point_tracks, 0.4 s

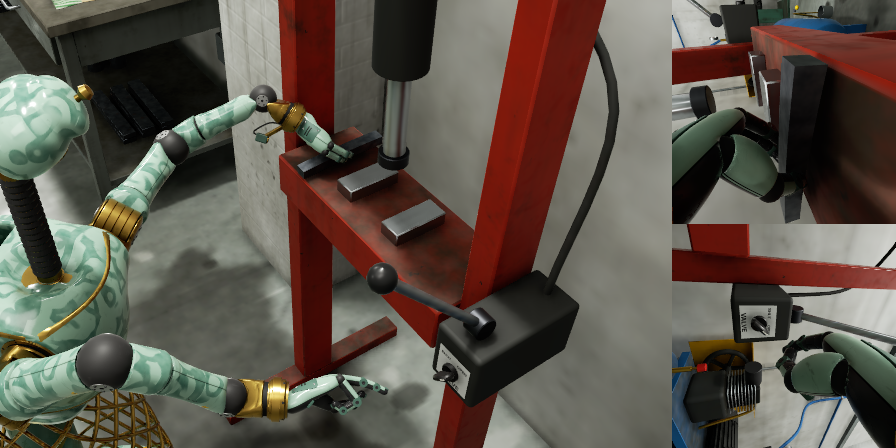R 38 294 1113, 77 64 5, 64 -77 -1, 0, tips 27 66 79, 24 92 102, 4 34 53. L 10 -151 1567, 63 23 74, -56 -53 64, 20, tips 12 -23 104, 19 -55 106, 3 -56 105. Camera 981, 1 -73 -68
0: (298.8, 367.9, 1.107)
1: (355.9, 423.1, 1.113)
2: (364.4, 412.9, 1.113)
3: (0.027, 0.066, 0.079)
4: (0.024, 0.092, 0.102)
5: (0.004, 0.034, 0.053)
10: (302.3, 133.4, 1.478)
11: (334.5, 147.3, 1.580)
12: (345.2, 156.2, 1.554)
13: (0.012, -0.023, 0.104)
14: (0.019, -0.055, 0.106)
15: (0.003, -0.056, 0.105)

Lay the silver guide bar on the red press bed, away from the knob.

0: (298.3, 367.9, 1.106)
1: (355.5, 423.1, 1.113)
2: (364.0, 412.9, 1.112)
5: (0.004, 0.035, 0.054)
10: (302.6, 137.2, 1.485)
11: (336.5, 152.4, 1.583)
12: (343.1, 157.9, 1.567)
13: (0.013, -0.050, 0.093)
14: (0.016, -0.035, 0.098)
15: (0.004, -0.048, 0.102)
